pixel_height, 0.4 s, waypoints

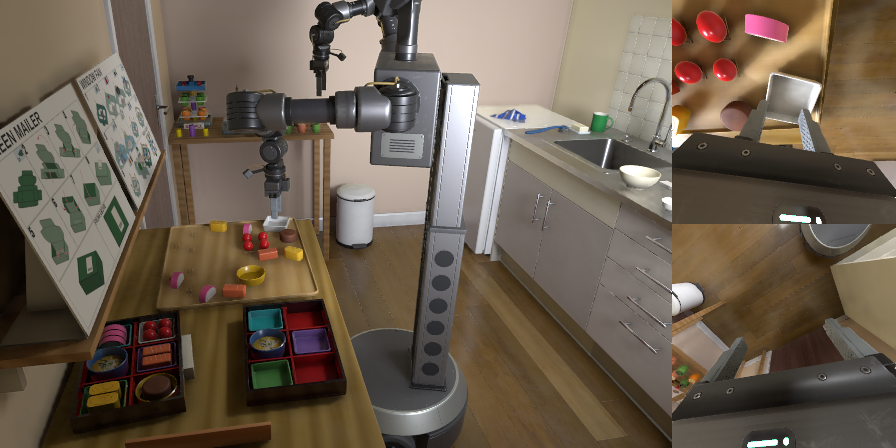R -51 405 2070, 0 100 0, -11 0 -99, 110. L -181 685 1509, 0 100 0, 9 0 100, 44. Base. Camera 753, 1 43 90, 100 -2 0

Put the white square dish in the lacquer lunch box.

R320089348 L276210066500500500501 B500500500
